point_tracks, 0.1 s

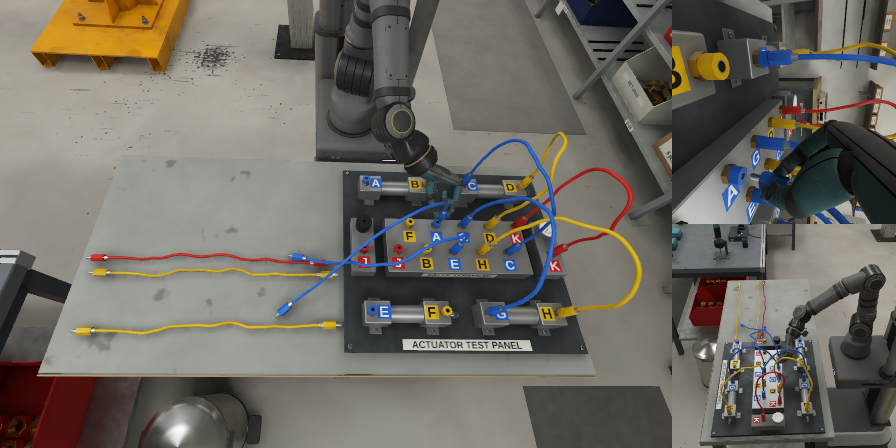R 222 -22 651, 8 92 39, 100 -9 1, 2, tips 14 30 104, 13 50 105, 5 38 52. Base. Camera 1482, 5 -44 -89
0: (445.1, 154.6, 0.605)
1: (436.6, 213.0, 0.651)
2: (446.9, 212.0, 0.651)
3: (0.014, 0.030, 0.104)
4: (0.013, 0.050, 0.105)
5: (0.005, 0.038, 0.052)
base: (0.000, 0.000, 0.000)

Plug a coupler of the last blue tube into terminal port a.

0: (447.1, 155.0, 0.608)
1: (436.7, 213.2, 0.653)
2: (446.0, 212.6, 0.654)
3: (0.015, 0.055, 0.092)
4: (0.018, 0.024, 0.092)
5: (0.005, 0.038, 0.053)
